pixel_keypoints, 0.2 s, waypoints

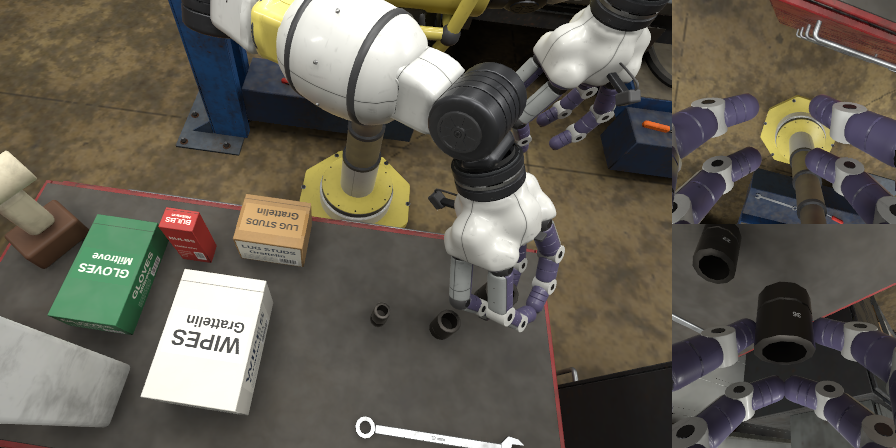R 285 124 633, 37 75 55, 71 -61 34, 47, tips 30 -36 235, 29 37 234, -29 11 226, -29 -11 226. L 381 -180 753, -4 47 88, -98 13 -12, 47, tips 29 36 235, 29 -36 234, -29 -36 235, -29 35 234. Camera 748, 4 -47 -88

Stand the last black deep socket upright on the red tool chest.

R680566531681657529697624522t500525491i500464487m500493497r500507497 L732283500681360500710356500t500500500i500500500m500500500r500500500
